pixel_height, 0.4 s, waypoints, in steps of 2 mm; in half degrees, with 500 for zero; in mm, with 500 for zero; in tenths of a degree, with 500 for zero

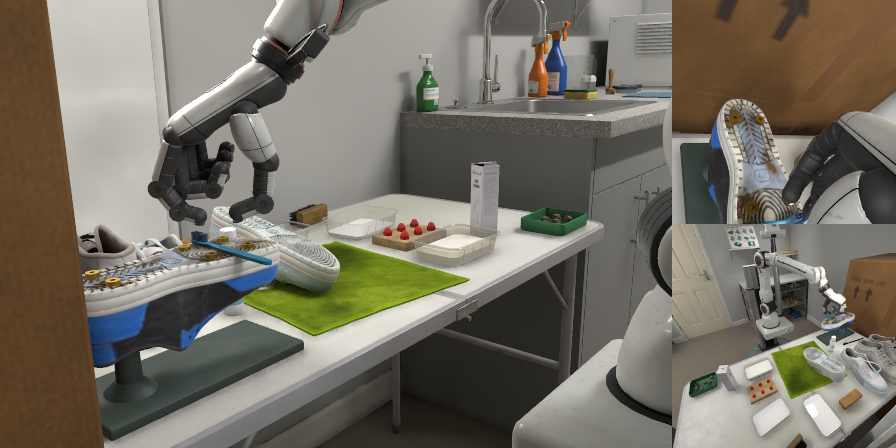R -145 189 763, 1 100 -1, -99 1 -10, 11, tips 24 44 155, 25 90 157, 9 62 105, -14 57 94, -30 56 85. Base. Camera 1072, -1 24 97, 100 3 0

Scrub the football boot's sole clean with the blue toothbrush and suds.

R224223442501550500499t500500500i499500500m500500500r500500500l500500500 B500500500
